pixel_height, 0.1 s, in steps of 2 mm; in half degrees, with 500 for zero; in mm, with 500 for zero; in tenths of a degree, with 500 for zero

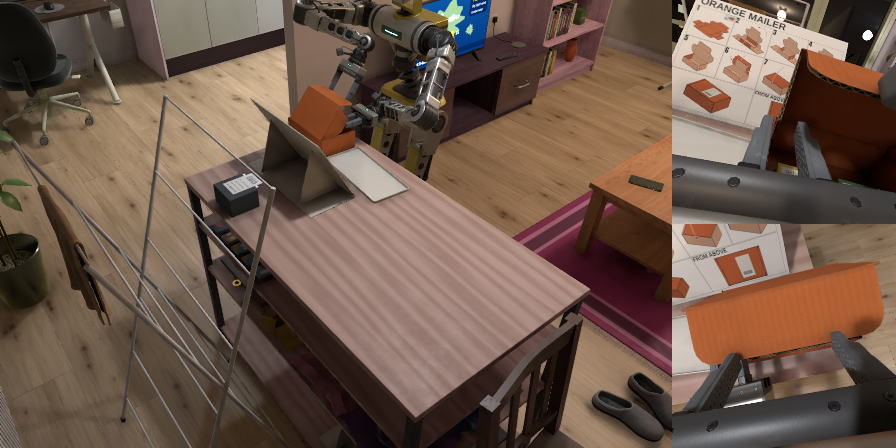R 5 1011 2061, -48 81 -34, -58 0 81, 100. L 23 1085 1950, -78 -3 -63, -62 -5 78, 25. Base. Camera 2058, -1 63 78, 100 1 0

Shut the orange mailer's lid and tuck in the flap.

R339091523500500500501 L352121486500500500500 B500500500
